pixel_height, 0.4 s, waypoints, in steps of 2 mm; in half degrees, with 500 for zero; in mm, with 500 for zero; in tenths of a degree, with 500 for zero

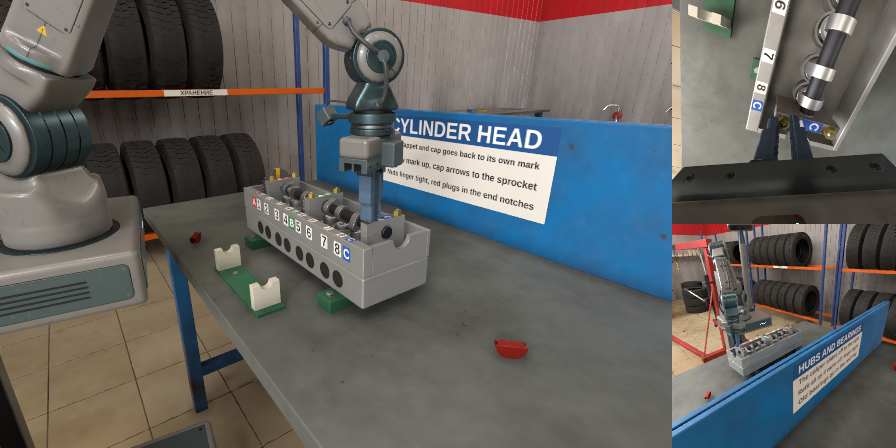R 54 189 573, 1 100 0, 55 -1 83, 12. Base. Camera 1156, 0 34 94, 100 1 0

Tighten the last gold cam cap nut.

R369211484500604500488 B500500500
